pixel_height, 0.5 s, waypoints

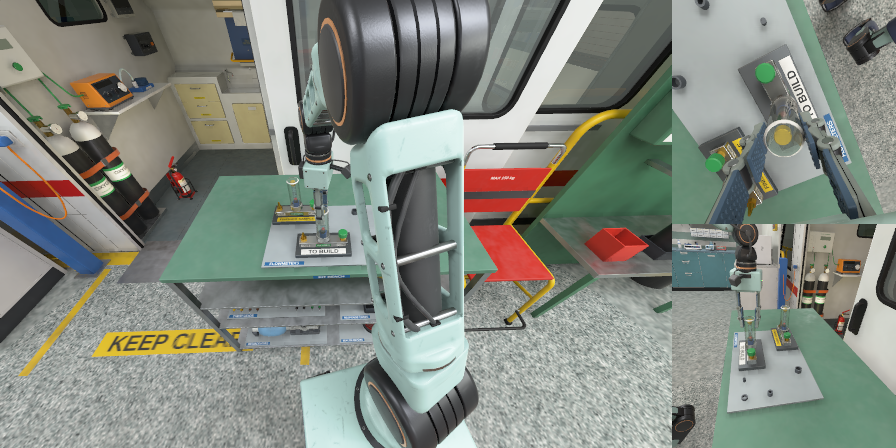R -42 460 501, 0 100 0, -15 0 -99, 41. Camera 629, 0 71 70, 100 0 0

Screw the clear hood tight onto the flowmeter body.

R321212169500605500494
